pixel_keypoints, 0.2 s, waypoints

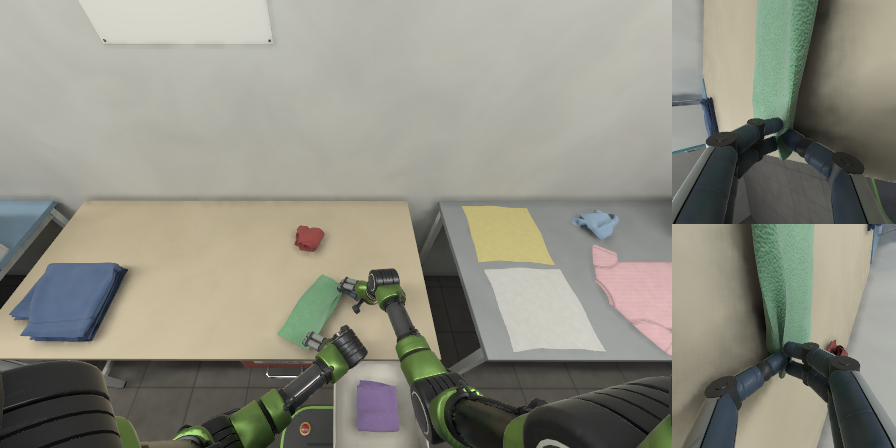R 28 238 1004, -68 8 73, -54 -73 -42, 0, tips 0 -6 141, 12 8 145, -12 7 144. L -81 385 888, -68 7 73, 54 73 42, 0, tips 0 6 141, 12 -9 145, -12 -10 145. Base. Head 0 52. Camera 1745, 0 -62 -78

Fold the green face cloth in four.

R532600495512602503504589489t500478504i500518502m500519502 L500692492480684501470670486t500522505i500483502m500484502 B500500500 E501500
